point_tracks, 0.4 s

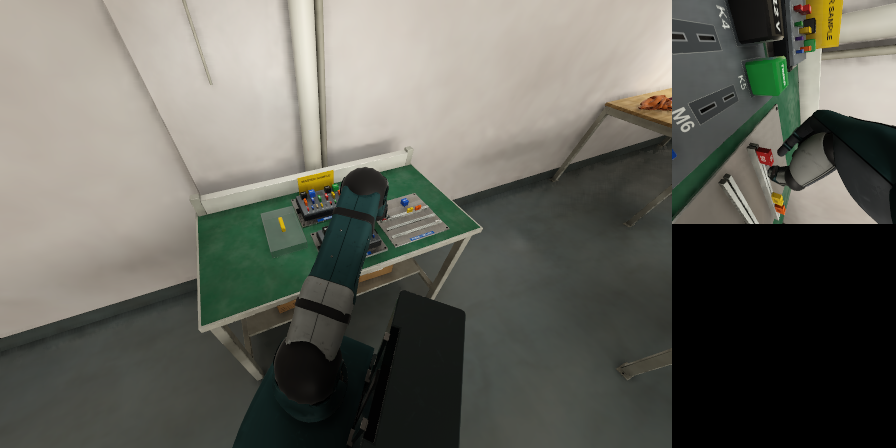R 218 -45 1100, 63 33 70, -38 -66 65, 9, tips 15 30 124, 16 64 126, 6 43 74. Base. Head -68 46. Camera 1618, 0 -69 -72
0: (370.0, 202.3, 1.015)
1: (386.2, 214.9, 1.090)
2: (382.9, 210.7, 1.109)
3: (0.015, 0.030, 0.124)
4: (0.016, 0.064, 0.126)
5: (0.006, 0.043, 0.074)
base: (0.000, 0.000, 0.000)
head: (-1.184, 0.804)

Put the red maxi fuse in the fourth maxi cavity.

0: (369.8, 203.2, 1.018)
1: (385.9, 215.7, 1.094)
2: (382.5, 211.5, 1.113)
4: (0.015, 0.064, 0.126)
5: (0.006, 0.044, 0.074)
head: (-1.182, 0.804)
